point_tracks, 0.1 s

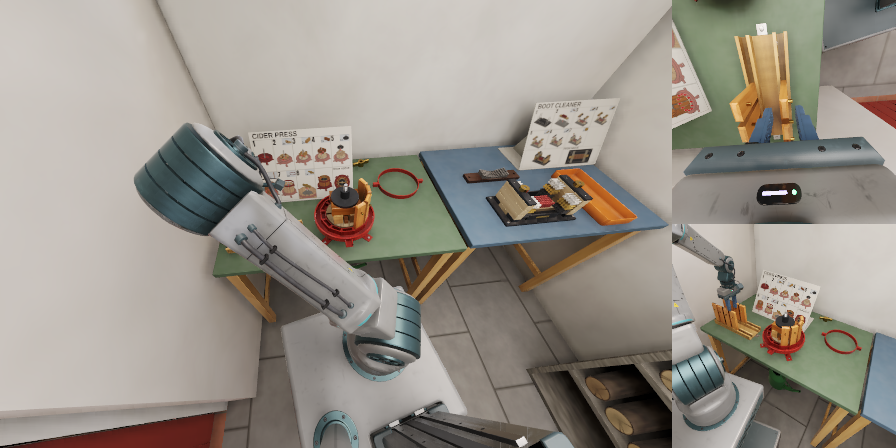R -246 -22 746, 0 60 80, 12 79 -60, 32. Base. Camera 763, 0 -60 -80
0: (250.4, 190.4, 0.650)
1: (261.8, 210.4, 0.761)
2: (260.6, 222.5, 0.730)
base: (0.000, 0.000, 0.000)

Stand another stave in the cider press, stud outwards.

0: (247.8, 191.0, 0.651)
1: (259.3, 210.9, 0.762)
2: (258.1, 223.0, 0.731)
